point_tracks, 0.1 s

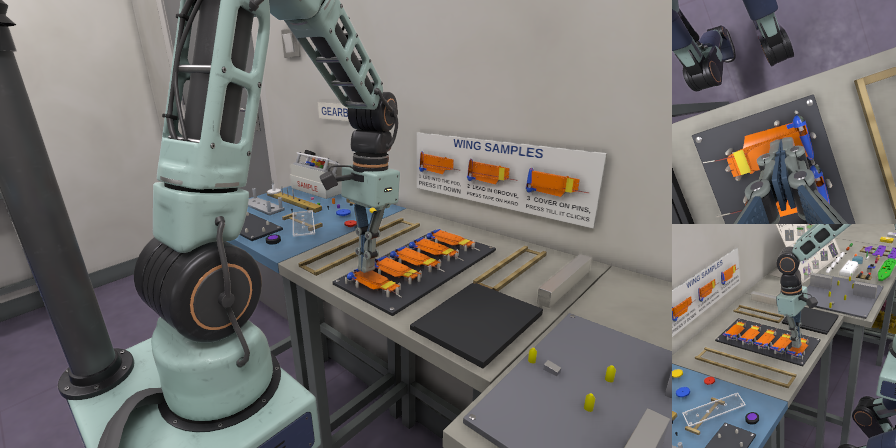R 59 72 812, -1 95 32, -61 -26 75, 0. Base. Camera 423, -7 -92 -38
0: (368.0, 200.4, 0.774)
1: (369.1, 262.3, 0.805)
2: (362.2, 258.8, 0.820)
base: (0.000, 0.000, 0.000)

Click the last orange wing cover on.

0: (367.8, 202.8, 0.764)
1: (373.1, 263.8, 0.801)
2: (366.3, 260.2, 0.816)
